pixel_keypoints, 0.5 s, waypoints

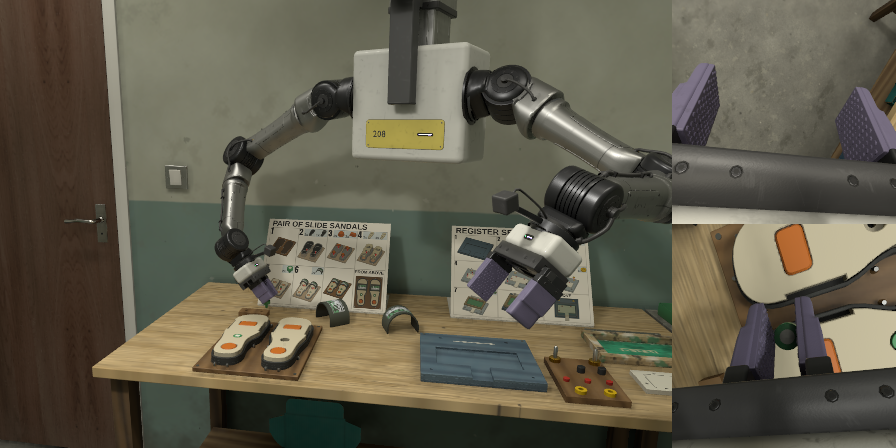R -188 198 1390, 59 81 -4, -31 18 -93, 20. L 221 101 670, -63 77 1, -21 -18 96, 94. Base. Camera 576, 1 -98 -19

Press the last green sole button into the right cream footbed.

R431569464450628428440632442 L719507500642592500687632500 B500500500
